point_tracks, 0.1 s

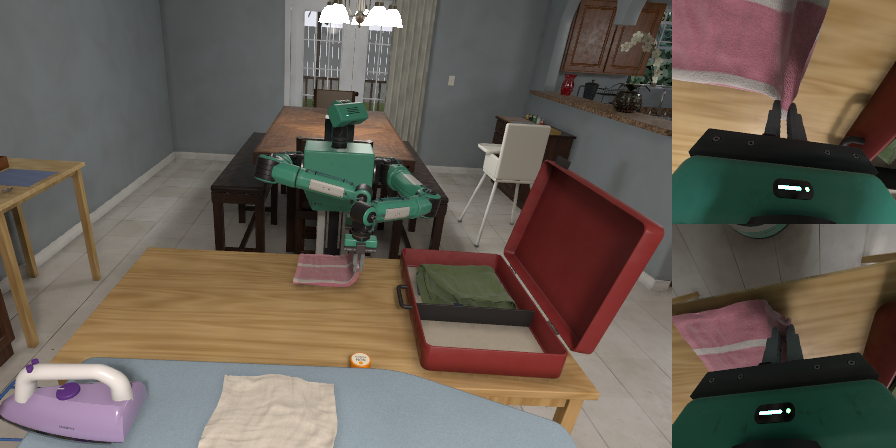R 83 82 1678, -8 91 41, 100 7 4, 8. L 76 155 1517, -7 91 40, 100 7 3, 9. Base. Camera 1633, 6 -91 -41
0: (359.4, 215.9, 1.630)
1: (352.5, 243.8, 1.678)
2: (359.8, 244.3, 1.679)
10: (359.9, 236.2, 1.469)
11: (360.8, 267.2, 1.517)
12: (352.5, 266.6, 1.516)
base: (0.000, 0.000, 0.000)

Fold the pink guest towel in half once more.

0: (353.5, 212.4, 1.623)
1: (349.2, 240.7, 1.673)
2: (355.4, 240.9, 1.673)
10: (353.7, 232.7, 1.464)
11: (356.4, 263.7, 1.512)
12: (349.1, 263.7, 1.512)
